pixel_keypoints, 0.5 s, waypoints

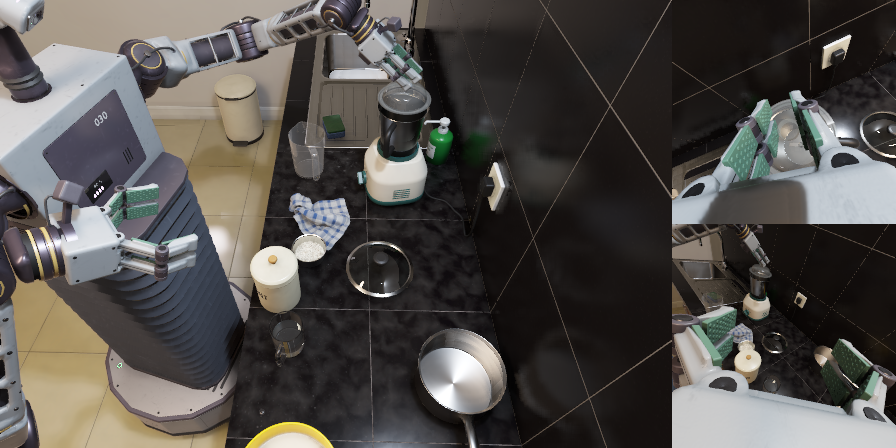R -232 -1 605, 73 -23 65, 63 59 -50, 112. L 183 -369 1040, 74 52 42, -18 76 -62, 26. Camera 959, -1 -64 -77

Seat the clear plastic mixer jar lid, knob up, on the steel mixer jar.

R247529500321459500361539500 L537227499571281507572275491
